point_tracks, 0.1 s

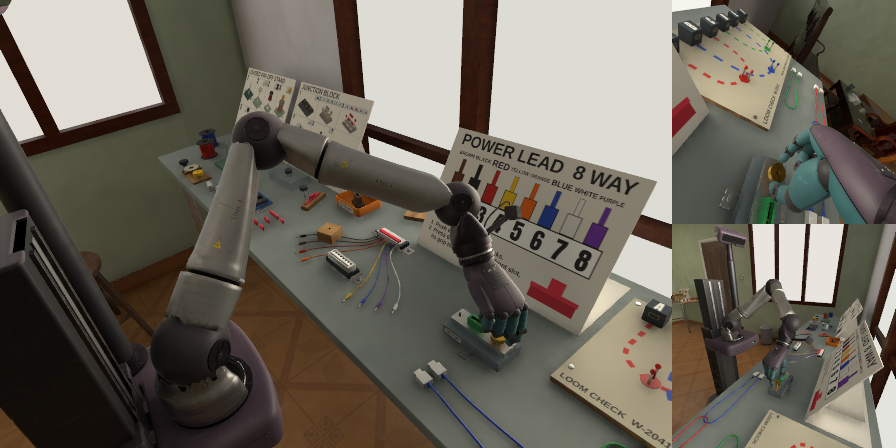R 287 186 744, 11 83 55, 41 46 -79, 17, tips 15 24 124, 15 70 126, 6 43 72, -10 41 63, -22 40 56. Base. Camera 650, -12 -84 -53
0: (506.5, 277.1, 0.678)
1: (491.6, 322.4, 0.758)
2: (506.9, 336.5, 0.729)
3: (0.015, 0.024, 0.124)
4: (0.015, 0.070, 0.126)
5: (0.006, 0.043, 0.072)
6: (-0.010, 0.041, 0.063)
7: (-0.022, 0.040, 0.056)
base: (0.000, 0.000, 0.000)

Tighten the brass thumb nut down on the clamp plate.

0: (504.6, 277.3, 0.680)
1: (487.1, 326.7, 0.753)
2: (509.2, 333.1, 0.736)
3: (0.016, 0.024, 0.124)
4: (0.015, 0.069, 0.126)
5: (0.006, 0.044, 0.073)
6: (-0.010, 0.041, 0.065)
7: (-0.022, 0.040, 0.058)
